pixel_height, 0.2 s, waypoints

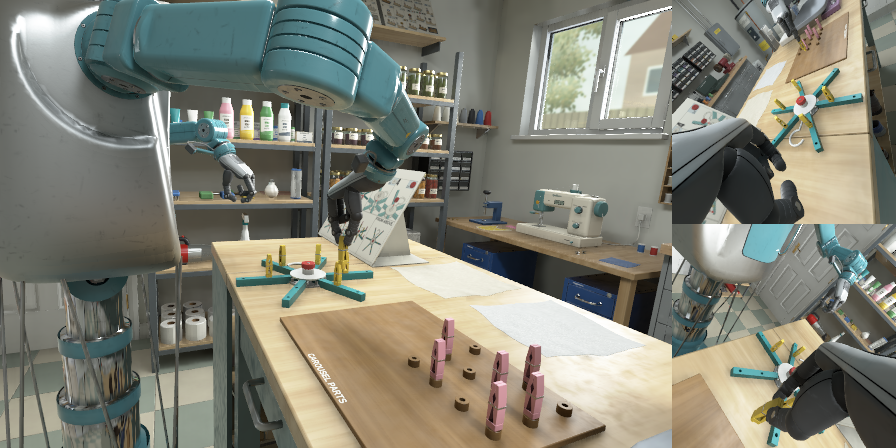R 22 162 720, -1 100 1, -64 -1 77, 0, tips 15 35 123, 17 56 126, 6 45 63. L -262 163 1092, 0 100 0, -93 0 37, 6, tips 17 -31 107, 18 -62 108, 6 -44 74. Base. Camera 316, 1 19 98, 100 -5 0

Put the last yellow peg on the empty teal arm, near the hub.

R321230155501467501499t502515494i502483493m500500500 L238203153500500500501t500500500i500500500m500500500 B500500500
